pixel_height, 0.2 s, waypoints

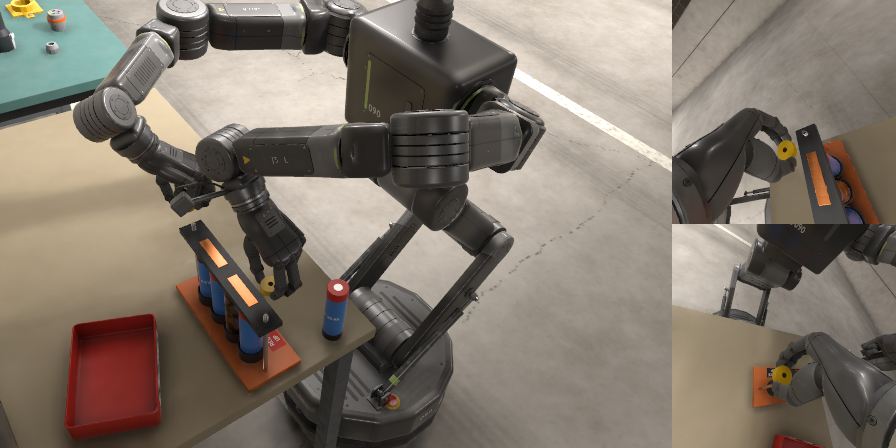R -211 729 790, -1 100 0, 99 1 15, 22, tips 14 28 124, 24 64 125, 7 67 125, -10 43 55, -22 42 50. L -45 724 603, 0 100 0, -76 0 66, 23, tips 16 -29 124, 24 -66 125, 6 -67 125, -10 -43 56, -22 -42 51. Base. Camera 925, 6 69 72, 100 -9 0

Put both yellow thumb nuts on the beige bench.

R181193177500554499485t501518494i499494498m499488495r500500500l500500500 L273271171500544500485t500483495i499507498m500510497r500500500l500500500 B500500500
